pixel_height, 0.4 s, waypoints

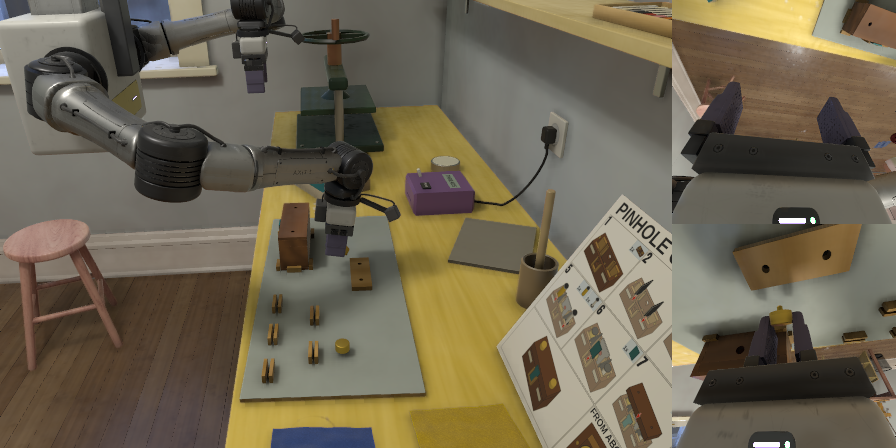R -17 541 959, -15 99 1, 0 1 -100, 22. L -189 286 1284, 0 100 0, 6 0 -100, 94. Base. Camera 607, -1 46 89, 100 3 0

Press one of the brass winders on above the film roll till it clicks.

R322211126506521517478 L257081322 B500500500
